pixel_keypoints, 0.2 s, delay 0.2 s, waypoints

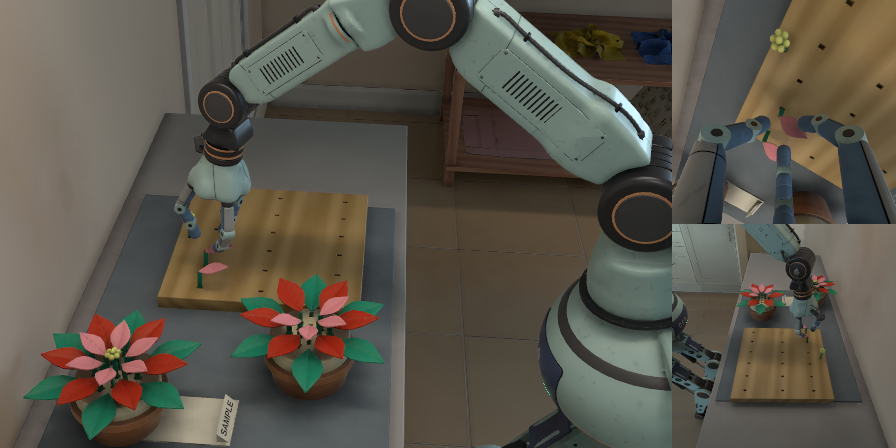R -198 16 1462, -18 79 58, 98 18 6, 37, tips 0 -26 147, 23 13 147, -23 13 147. Base. Camera 976, 2 -81 -59

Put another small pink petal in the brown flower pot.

R384437508357523508395533508t500500500i498500499m500500501 B499500500
